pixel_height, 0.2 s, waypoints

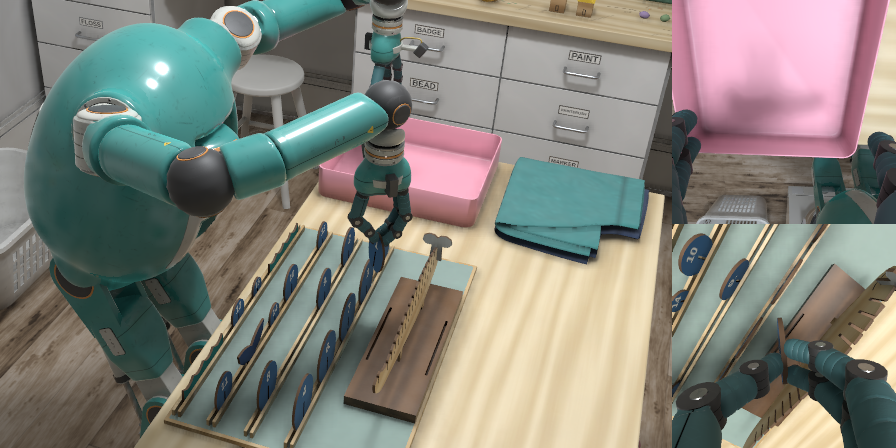R 102 870 1243, 1 100 3, 94 -2 33, 0, tips 0 -8 144, 12 7 146, -12 8 146. L 128 873 1728, 1 100 0, -34 0 -94, 126, tips 0 75 145, 12 -74 147, -12 -74 147. Base. Camera 1062, 2 57 82, 100 -4 0

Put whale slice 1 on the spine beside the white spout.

R397221202501470499500t500520489i500484493m500484493 L381097189500500501500 B500500500
